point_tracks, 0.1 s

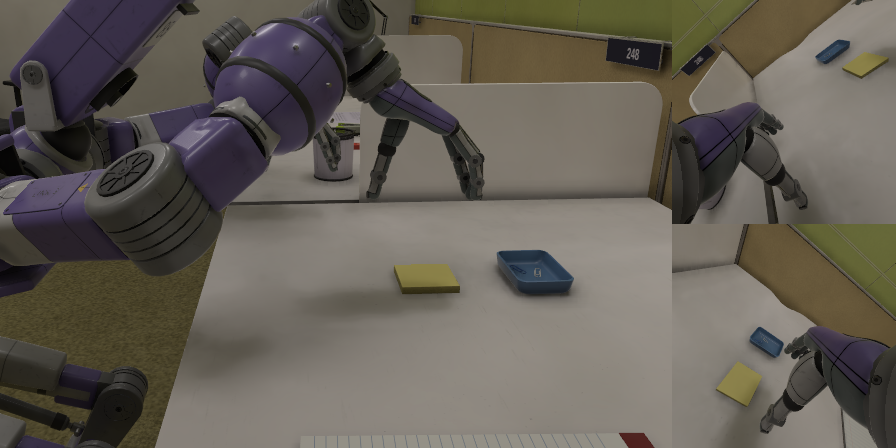R 105 -44 792, 2 94 33, 100 -4 6, 96, tips 15 -12 123, 21 105 124, 4 106 126, -13 107 122. L -63 -100 1091, 0 95 33, -100 2 -6, 96, tips 15 12 123, 21 -106 124, 4 -106 125, -13 -107 122. Camera 361, 0 -95 -33
0: (423.3, 88.3, 0.753)
1: (373.9, 189.0, 0.789)
2: (467.2, 185.4, 0.796)
3: (0.015, -0.012, 0.123)
4: (0.021, 0.105, 0.124)
5: (0.004, 0.106, 0.126)
6: (-0.013, 0.107, 0.122)
10: (296.1, 91.9, 1.052)
11: (263.1, 164.2, 1.087)
12: (331.8, 163.0, 1.095)
13: (0.015, 0.012, 0.123)
14: (0.021, -0.106, 0.124)
15: (0.004, -0.106, 0.125)
16: (-0.013, -0.107, 0.122)

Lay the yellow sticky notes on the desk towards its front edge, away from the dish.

done
